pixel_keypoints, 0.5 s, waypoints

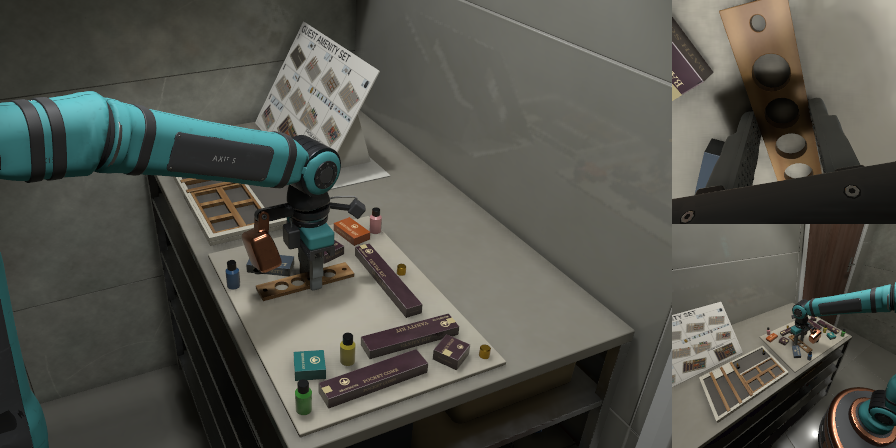R -46 94 1207, -1 85 53, 41 48 -77, 39. Camera 744, 1 -85 -53

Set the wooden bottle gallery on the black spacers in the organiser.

R472463483469539482478561488
